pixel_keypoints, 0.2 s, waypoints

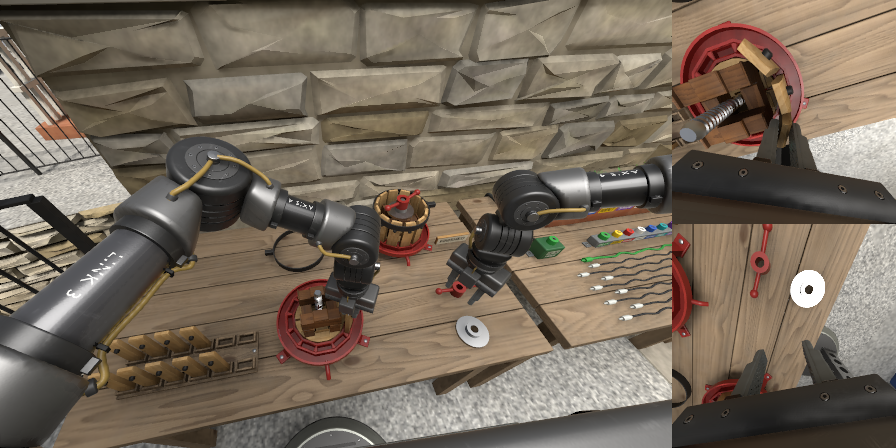R 306 164 622, -1 69 72, 65 55 -52, 50. L 35 216 633, 0 68 73, 94 25 -23, 16. Base. Camera 776, 0 -69 -73

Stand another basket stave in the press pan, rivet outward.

R644556501 L515587487522629487505620490 B500500500
